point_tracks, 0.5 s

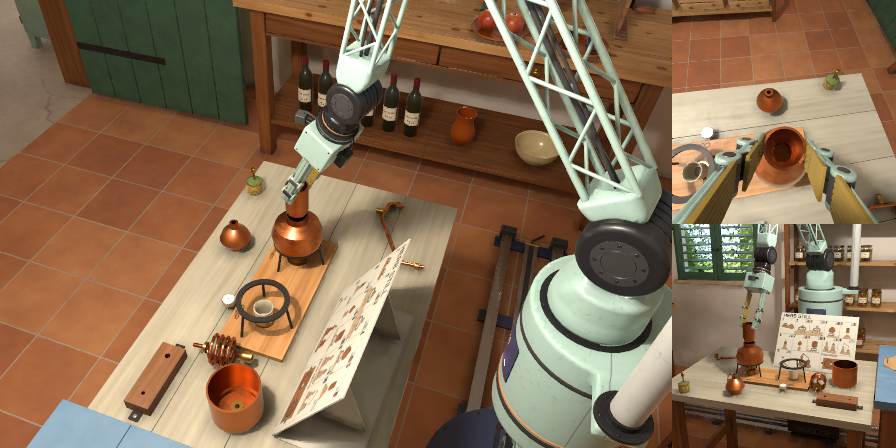R -90 -88 1410, -37 47 80, 58 -55 60, 57. Camera 1195, 3 -71 -70
0: (315.0, 158.3, 1.314)
1: (287.6, 194.6, 1.387)
2: (307.5, 178.1, 1.433)

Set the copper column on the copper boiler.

0: (314.7, 160.0, 1.316)
1: (289.1, 194.7, 1.393)
2: (305.8, 180.7, 1.432)
